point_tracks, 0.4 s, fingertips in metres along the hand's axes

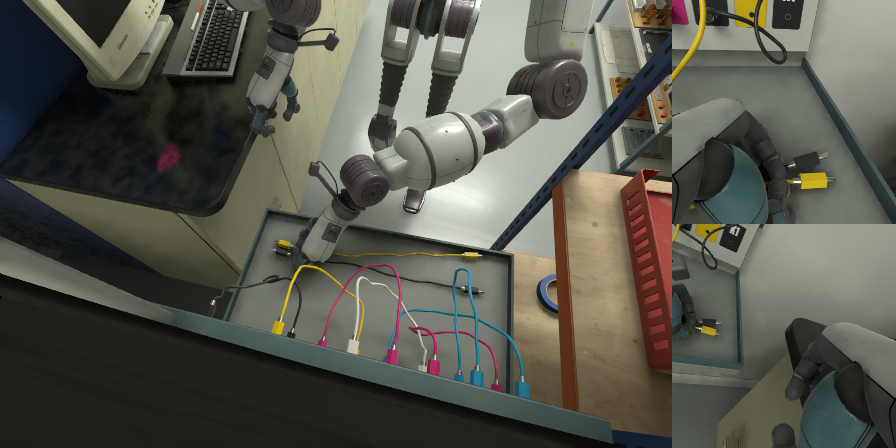R -135 -234 784, 4 45 89, -69 66 -29, 16, tips 24 33 133, 25 84 136, 9 55 93. L -91 57 816, -49 21 85, 19 -92 34, 0, tips 26 -56 132, 28 -72 133, 8 -54 85. Base. Camera 1539, -7 -46 -88
0: (266.6, 82.6, 0.677)
1: (283.8, 120.0, 0.789)
2: (272.5, 128.7, 0.779)
3 thumb: (0.024, 0.033, 0.133)
4 index: (0.025, 0.084, 0.136)
5 middle: (0.009, 0.055, 0.093)
10: (320.0, 238.1, 0.714)
11: (299.1, 242.5, 0.819)
12: (297.3, 250.2, 0.812)
13 thumb: (0.026, -0.056, 0.132)
14 index: (0.028, -0.072, 0.133)
15 middle: (0.008, -0.054, 0.085)
base: (0.000, 0.000, 0.000)

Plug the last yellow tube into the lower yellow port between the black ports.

0: (266.4, 83.0, 0.677)
1: (283.7, 120.3, 0.790)
2: (272.3, 129.1, 0.779)
3 thumb: (0.025, 0.032, 0.133)
4 index: (0.025, 0.084, 0.135)
5 middle: (0.009, 0.054, 0.093)
10: (319.5, 236.0, 0.706)
11: (298.6, 240.3, 0.812)
12: (296.7, 248.0, 0.805)
13 thumb: (0.029, -0.078, 0.116)
14 index: (0.031, -0.051, 0.120)
15 middle: (0.009, -0.055, 0.079)
